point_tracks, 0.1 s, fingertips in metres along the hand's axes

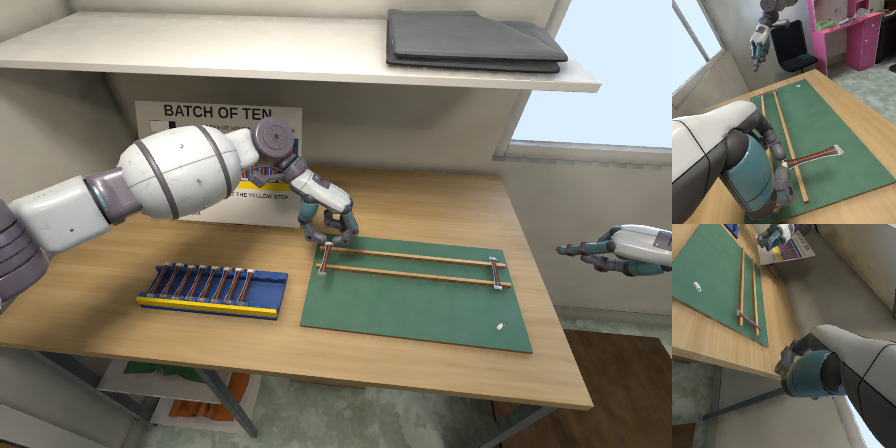R 554 79 674, 10 33 94, -80 -53 27, 0, tips 45 96 117, 40 131 153, 8 50 80. L -13 42 724, 3 86 50, -100 -1 8, 3, tips 24 -41 133, 27 -73 135, 9 -56 79. Base. Head 0 46. Camera 630, 0 -70 -72
0: (648.3, 245.4, 0.562)
1: (606.6, 263.7, 0.671)
2: (596.7, 258.3, 0.677)
3 thumb: (0.045, 0.096, 0.117)
4 index: (0.040, 0.131, 0.153)
5 middle: (0.008, 0.050, 0.080)
10: (326.8, 193.0, 0.664)
11: (324.2, 241.9, 0.725)
12: (334.5, 242.1, 0.723)
13 thumb: (0.024, -0.041, 0.133)
14 index: (0.027, -0.073, 0.135)
15 middle: (0.009, -0.056, 0.079)
base: (0.000, 0.000, 0.000)
head: (-0.001, 0.798)

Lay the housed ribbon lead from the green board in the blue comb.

0: (648.1, 245.5, 0.561)
1: (606.6, 263.8, 0.671)
2: (596.7, 258.4, 0.677)
3 thumb: (0.044, 0.096, 0.118)
4 index: (0.040, 0.135, 0.151)
10: (294.2, 200.4, 0.651)
11: (295.2, 248.5, 0.715)
12: (304.2, 248.7, 0.714)
13 thumb: (0.025, -0.046, 0.131)
14 index: (0.028, -0.068, 0.133)
